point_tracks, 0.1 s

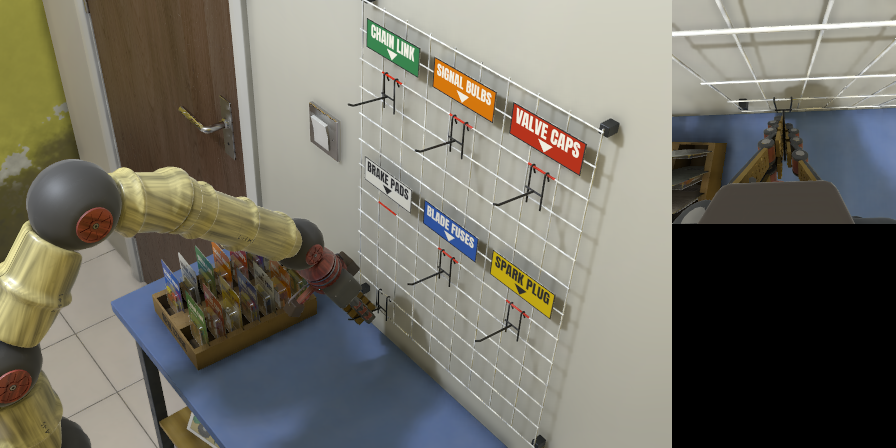R 53 163 1598, 41 47 78, 60 50 -62, 2. Base. Camera 1249, -1 -77 -64
0: (337.4, 284.9, 1.504)
1: (360.2, 309.0, 1.604)
2: (367.7, 315.8, 1.591)
base: (0.000, 0.000, 0.000)

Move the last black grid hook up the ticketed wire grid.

0: (337.1, 283.9, 1.503)
1: (360.3, 308.3, 1.603)
2: (367.2, 314.5, 1.590)
